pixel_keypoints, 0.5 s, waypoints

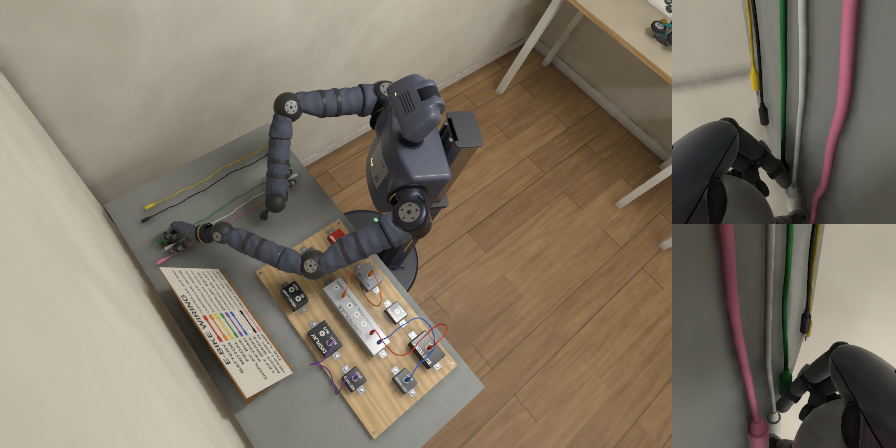R -165 -180 1672, 56 -20 80, -62 -74 25, 10, tips 15 29 124, 15 65 125, 6 44 74, -10 40 66, -21 39 60. L -560 72 1495, -74 64 21, 58 77 -28, 10, tips 15 -29 124, 15 -65 126, 6 -43 74, -10 -40 66, -21 -39 59. Base. Camera 1448, 12 -43 -89

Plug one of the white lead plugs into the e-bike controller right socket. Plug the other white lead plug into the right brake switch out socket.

R434434502457431503454425501t499505500i500496500m500500499r500500500l500500499 L358497502335535502333527501t499496500i500505500m500500500r500500500l500500500 B500500500
